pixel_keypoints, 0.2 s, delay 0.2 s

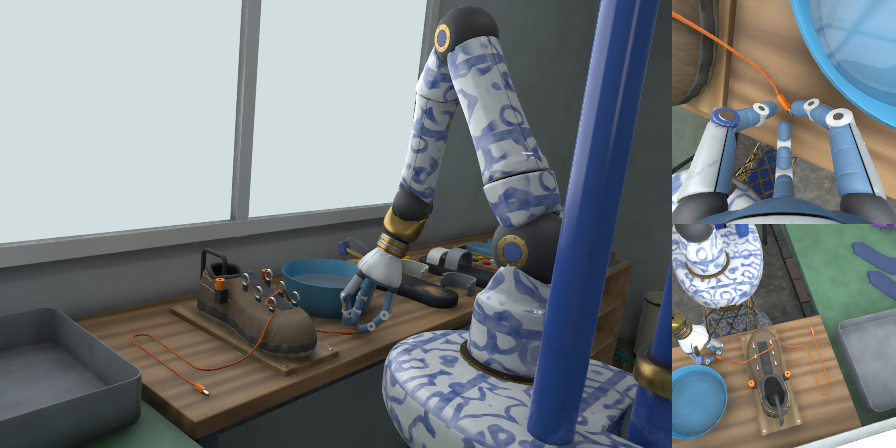R 38 188 1100, -43 90 8, 75 31 58, 20, tips 0 -18 146, 15 9 146, -16 9 147. Base. Camera 431, 9 -97 -20

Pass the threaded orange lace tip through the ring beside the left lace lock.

R533561494498639505520650494t500500500i500500500m499500500 B500500500
